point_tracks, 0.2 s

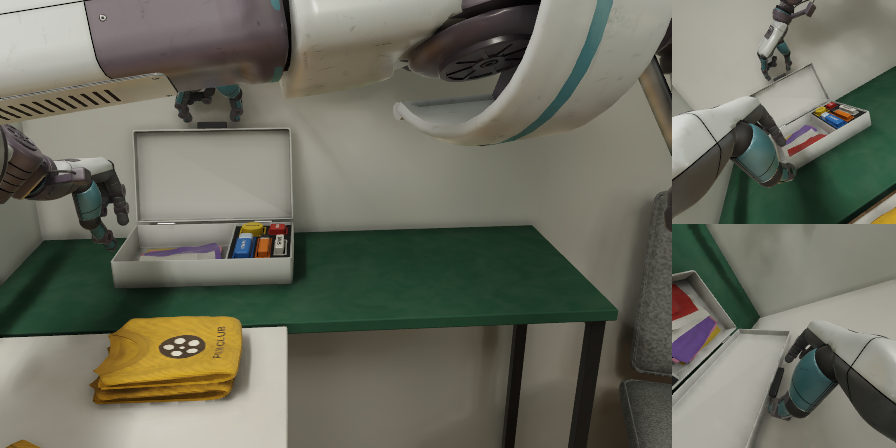R -254 -223 1323, -3 56 83, -100 2 -5, 49, tips 21 11 153, 21 107 155, 9 55 92. L -355 6 1045, 19 74 65, -7 67 -74, 20, tips 21 -29 154, 22 -87 155, 9 -54 93. Base. Camera 519, -1 -94 -35
0: (201.8, 68.6, 1.224)
1: (227.2, 113.2, 1.324)
2: (192.9, 113.7, 1.321)
3: (0.021, 0.011, 0.153)
4: (0.021, 0.107, 0.155)
5: (0.009, 0.055, 0.092)
10: (80.7, 167.1, 0.968)
11: (109.5, 235.1, 1.030)
12: (117.7, 218.2, 1.060)
13: (0.021, -0.029, 0.154)
14: (0.022, -0.087, 0.155)
15: (0.009, -0.054, 0.093)
base: (0.000, 0.000, 0.000)

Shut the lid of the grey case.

0: (202.1, 72.4, 1.231)
1: (226.8, 116.4, 1.332)
2: (194.0, 116.9, 1.329)
3: (0.021, 0.013, 0.153)
4: (0.021, 0.105, 0.155)
5: (0.009, 0.054, 0.092)
10: (80.6, 167.0, 0.968)
11: (109.5, 235.0, 1.030)
12: (117.7, 218.0, 1.060)
13: (0.022, -0.030, 0.154)
14: (0.023, -0.086, 0.155)
15: (0.009, -0.054, 0.092)
